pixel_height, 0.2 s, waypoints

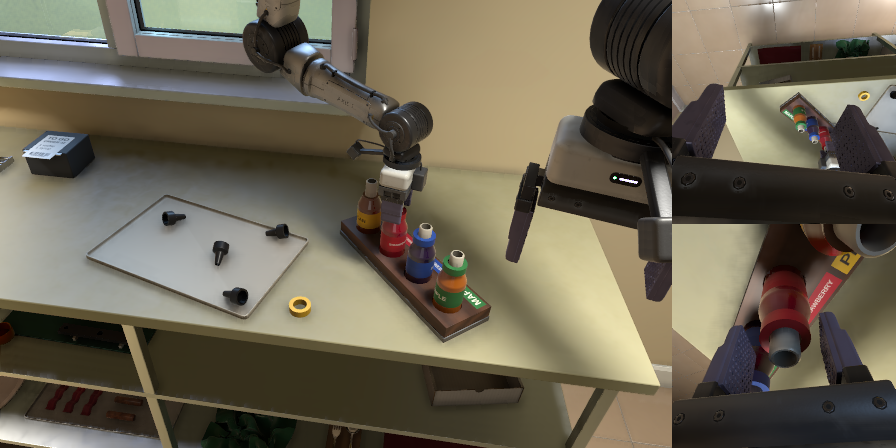R 133 572 816, 0 100 0, 39 0 92, 58. L 206 260 309, 0 100 0, -92 0 40, 94. Base. Camera 718, 1 60 80, 100 -2 0

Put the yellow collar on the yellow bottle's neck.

R384198163500496500500 L584254457 B500500500
